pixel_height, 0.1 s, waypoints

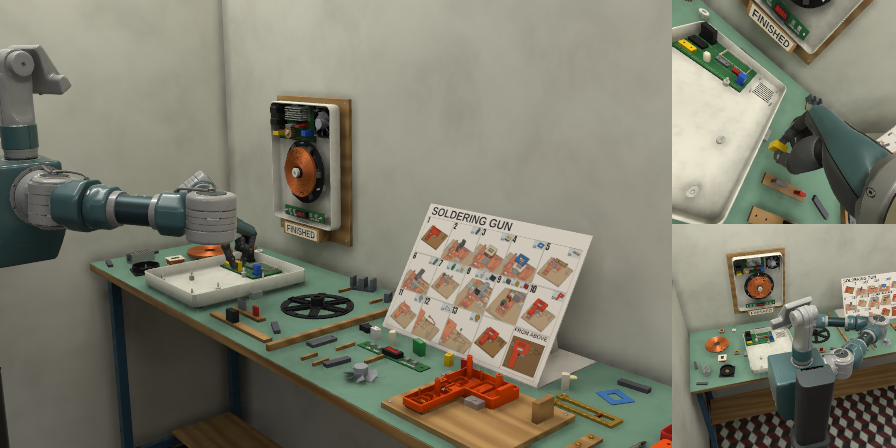R -246 501 1789, 1 100 0, 79 0 62, 1, tips 15 36 124, 16 57 125, 7 45 63, -10 43 56, -22 41 51. Base. Camera 605, 0 22 98, 100 1 0

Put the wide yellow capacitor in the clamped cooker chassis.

R235254104500499500499t501513496i502488496m500500500r500500500l501499500 B500500500
